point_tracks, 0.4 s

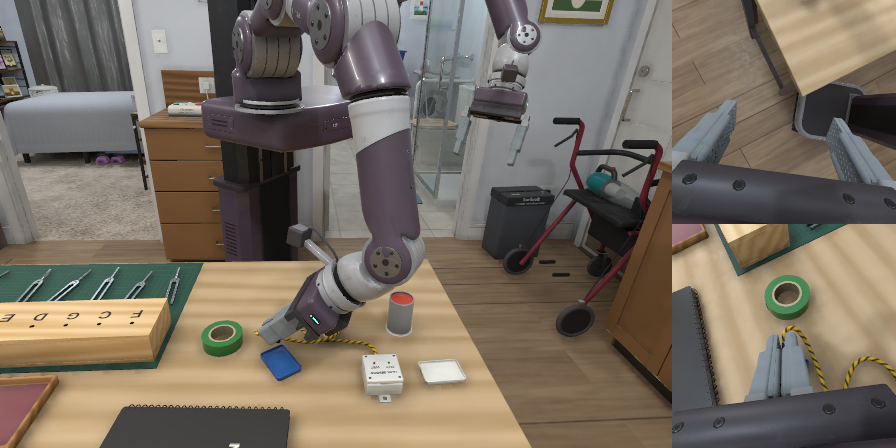R -92 154 583, -73 53 44, 25 -40 88, 5. L 295 -140 801, -27 96 9, -85 -28 46, 94. Camera 438, 3 -91 -42
0: (331.1, 292.0, 0.530)
1: (267.7, 334.9, 0.572)
2: (274.4, 323.8, 0.594)
10: (501.7, 93.2, 0.790)
11: (455.1, 147.2, 0.827)
12: (513.2, 158.7, 0.775)

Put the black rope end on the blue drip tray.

0: (340.1, 319.3, 0.520)
1: (275.7, 351.5, 0.573)
2: (282.4, 342.6, 0.591)
10: (501.9, 93.4, 0.790)
11: (455.2, 147.4, 0.827)
12: (513.4, 159.0, 0.775)
